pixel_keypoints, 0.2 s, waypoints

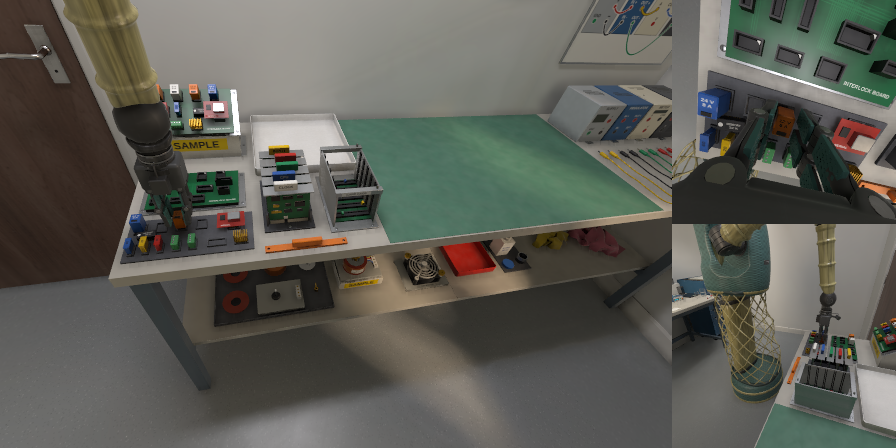R -360 -26 725, -9 70 71, 97 -10 22, 29. Base. Camera 580, 9 -70 -71

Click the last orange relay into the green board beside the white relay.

R326418499334483502349481497 B500500500
